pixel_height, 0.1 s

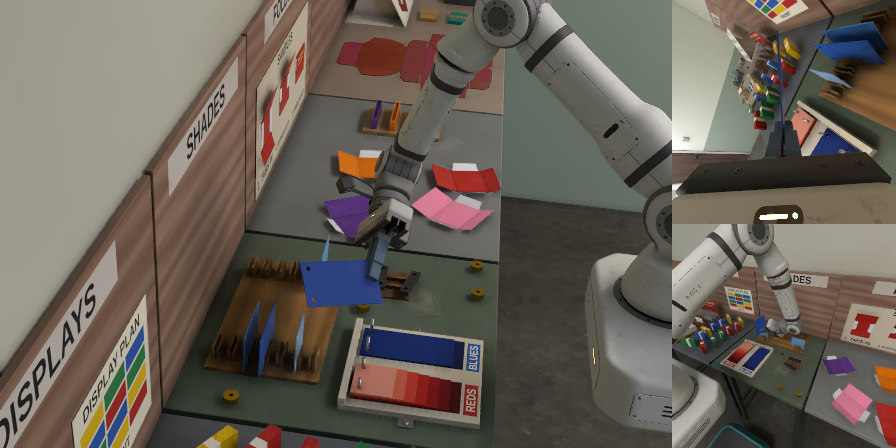R 107 912 1383, -21 44 -87, -43 76 48, 2. Base. Camera 1067, 3 51 86, 100 -5 0

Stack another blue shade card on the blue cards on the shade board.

R390281142489511490498 B500500500
